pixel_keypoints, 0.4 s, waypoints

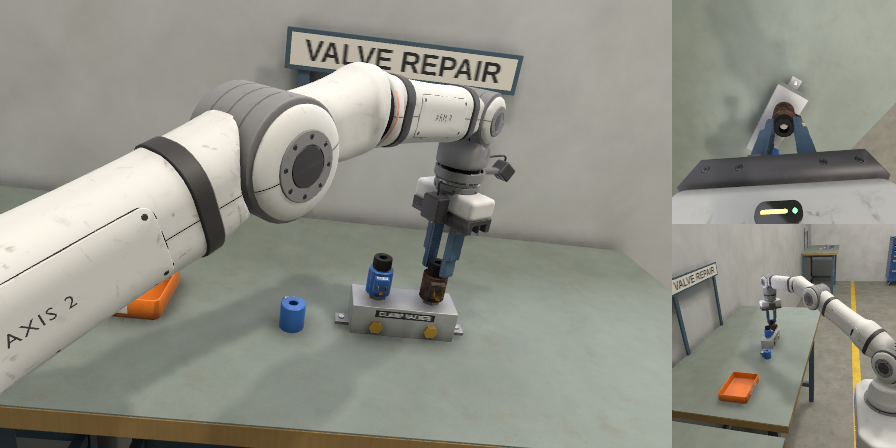R 154 59 755, -13 92 38, 55 38 -74, 26. Base. Camera 443, 12 -92 -38

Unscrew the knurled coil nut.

R619447498591543510613573488 B500500500
